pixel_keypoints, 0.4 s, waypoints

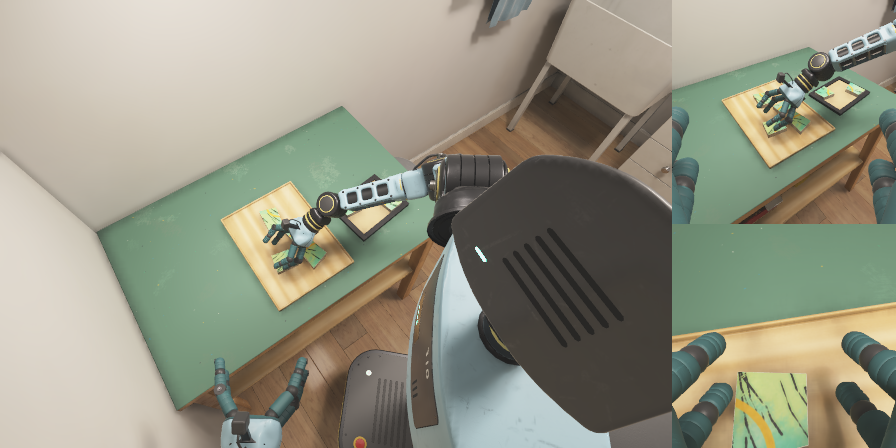R -169 81 1088, -72 60 35, -43 -78 45, 70, tips 19 -43 131, 19 43 131, -19 43 131, -19 -43 131. L -120 240 622, 0 -65 76, 100 0 0, 112, tips 19 66 131, 19 -66 131, -19 -66 131, -19 66 131. Base. Camera 1047, -1 -50 -87

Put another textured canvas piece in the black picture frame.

R473509503450567501438525505t500499500i500500500m500500500r500501500 L412839501465718501384719501i500500500 B500500500
